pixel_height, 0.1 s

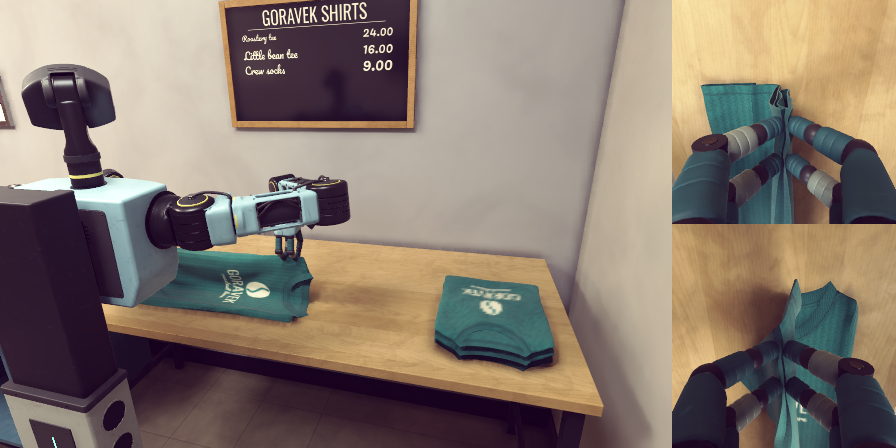R -153 514 1159, 2 100 5, -27 5 -96, 1, tips 18 -11 129, 19 6 128, -19 8 129, -19 -9 129. L -725 516 1317, 1 100 5, 28 -5 96, 1, tips 19 10 129, 19 -7 127, -19 -7 128, -19 9 128. Base. Camera 668, -1 34 94, 100 3 0

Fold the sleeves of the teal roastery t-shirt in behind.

R287252174500500500499t500522487i500469477m500467476r500533476 L121238172501500500499t500477486i500530478m500531477r500467476 B500500500
